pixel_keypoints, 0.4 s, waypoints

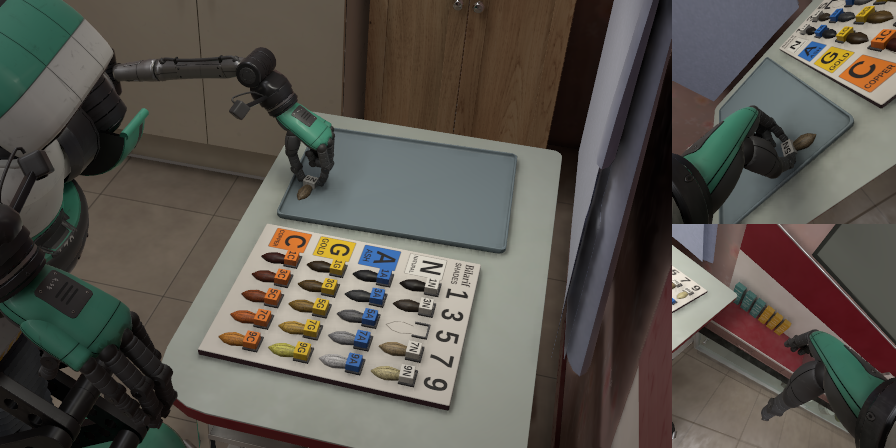R -212 145 813, -2 79 62, 97 18 -19, 96, tips 15 -12 123, 21 106 124, 4 106 125, -13 107 122, -28 104 102. L -46 -85 1608, 1 79 61, -92 -24 32, 10, tips 15 -29 124, 15 -66 125, 7 -43 74, -10 -40 66, -21 -39 59. Base. Camera 950, 2 -79 -62

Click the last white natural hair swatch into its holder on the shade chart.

R251590500 L473335493469418492479422494t502478492i504522492m500500495r500500495l501500496 B500500500
